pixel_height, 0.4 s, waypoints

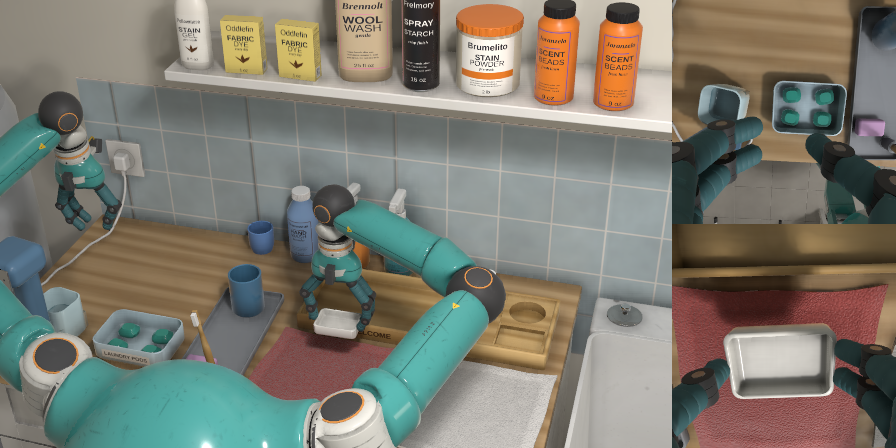R -49 1159 1510, -1 100 -1, 96 0 -29, 75, tips 0 -49 146, 12 44 147, -12 44 147. L -482 984 1591, 4 99 14, 95 0 -31, 31, tips 0 25 145, 12 -23 146, -12 -24 147. Base. Camera 1258, -3 54 84, 100 5 0

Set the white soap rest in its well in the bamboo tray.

R421317101500501499485t500510500i500492500m500492500 L094220274500500500501t500500500i500500500m500499500 B500500500
